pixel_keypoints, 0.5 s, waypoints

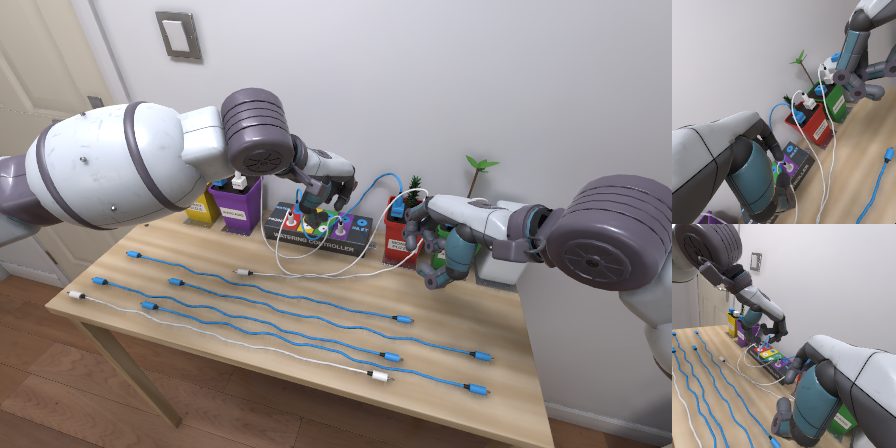R 127 59 500, -37 64 67, -23 -77 60, 13, tips 24 35 133, 26 82 135, 8 54 92. L -12 -19 612, -1 68 73, -63 56 -53, 10, tips 24 -36 133, 26 -80 135, 9 -54 93. Base. Camera 578, 2 -76 -65

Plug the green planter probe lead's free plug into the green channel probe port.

R574442564529528533524502538t500501500i500500500m500500500 L391432605398512571406495584t500500500i500500500m500500500 B500500500
